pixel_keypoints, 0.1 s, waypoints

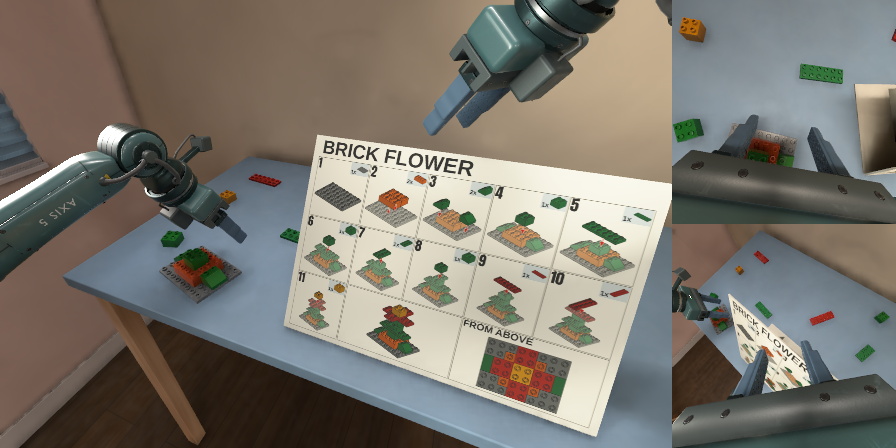R 136 -124 366, -31 37 88, 86 -29 43, 46. L -205 8 575, 27 50 82, 82 33 -47, 70. Base. Head -11 35. Camera 421, 0 -82 -57

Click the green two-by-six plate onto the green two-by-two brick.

R704200501 L395444568454510552405481570 B500500500 E500500
